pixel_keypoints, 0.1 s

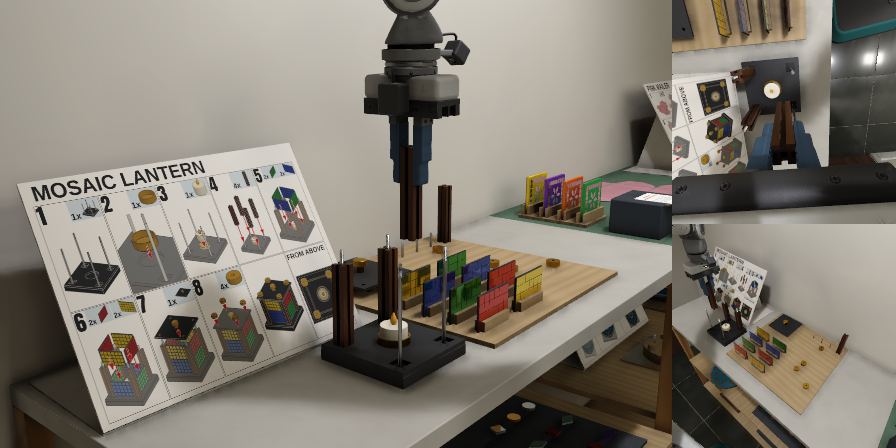R 93 -62 926, 2 97 25, 74 15 -66, 19. Camera 423, -2 -97 -24

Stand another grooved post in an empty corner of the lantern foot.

R563280459554431456574435462
